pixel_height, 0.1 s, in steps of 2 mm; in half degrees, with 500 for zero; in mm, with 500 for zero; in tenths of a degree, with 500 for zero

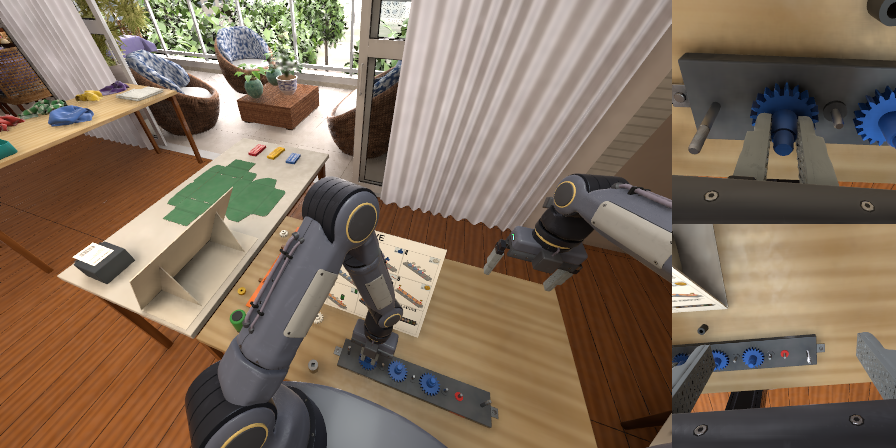R 400 476 312, 0 100 0, 94 0 -35, 110. L 91 770 237, -9 98 -18, 92 0 -40, 19. Base. Camera 1597, 0 71 71, 100 0 0

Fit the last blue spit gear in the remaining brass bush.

R517275561 L368357413500500500510 B500500500
